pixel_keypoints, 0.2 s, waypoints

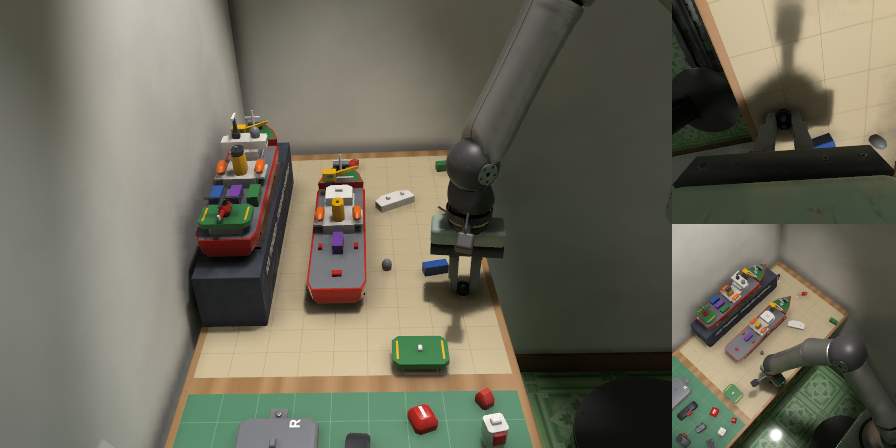R 210 99 980, 5 83 55, -98 -5 17, 20. Camera 649, -6 -83 -55

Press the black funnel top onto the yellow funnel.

R629481489635573490614572489
